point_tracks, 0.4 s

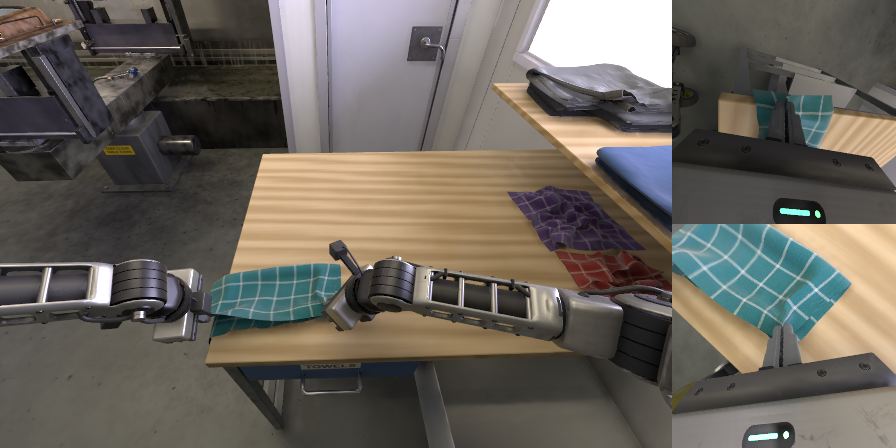R -10 161 572, -43 36 83, 60 -58 56, 2. L -260 180 555, -1 47 88, -10 -88 46, 2. Base. Head 0 46. Camera 1356, 0 -70 -72
0: (360.1, 293.6, 0.473)
1: (326.9, 306.6, 0.566)
2: (333.5, 298.7, 0.578)
10: (172.1, 301.2, 0.449)
11: (203.2, 309.0, 0.560)
12: (201.9, 320.5, 0.550)
base: (0.000, 0.000, 0.000)
head: (-0.001, 0.798)

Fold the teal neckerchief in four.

0: (360.6, 299.7, 0.477)
1: (327.5, 310.6, 0.571)
2: (333.6, 303.4, 0.582)
10: (173.7, 307.5, 0.452)
11: (204.4, 313.3, 0.563)
12: (203.1, 325.2, 0.553)
